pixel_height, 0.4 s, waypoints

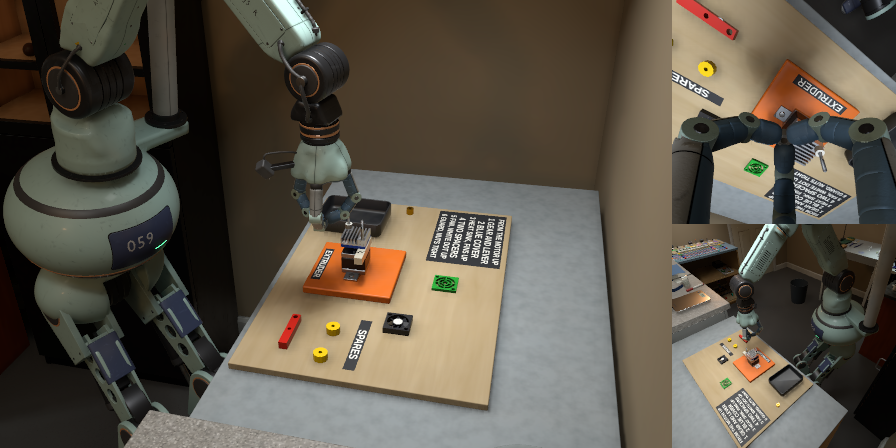R -37 579 1017, 0 100 0, 19 0 98, 6, tips 0 -11 132, 9 6 131, -10 6 131. Base. Camera 717, -1 49 87, 100 3 0

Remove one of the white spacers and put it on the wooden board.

R285265077500526500494t500511492i486492488m514492488 B500500500
